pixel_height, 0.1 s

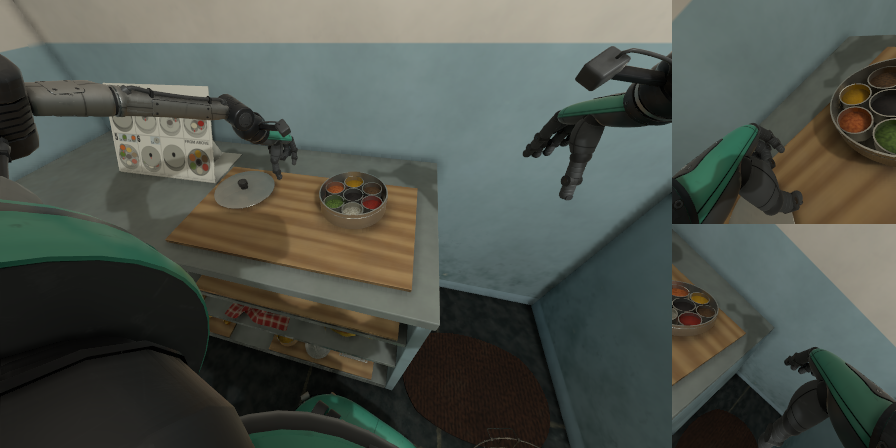R 341 250 342, -1 100 0, 10 0 100, 96, tips 15 -12 123, 21 106 124, 4 106 125, -13 107 122, -28 104 102. L -161 393 597, 0 100 -1, -42 -1 -91, 40, tips 15 -9 124, 15 -84 125, 6 -44 74, -10 -41 65, -22 -40 58. Base. Camera 505, -4 73 68, 100 5 0

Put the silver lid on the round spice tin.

R547168255 L269166111500492501501t500500500i500500500m500500500l501500501 B500500500
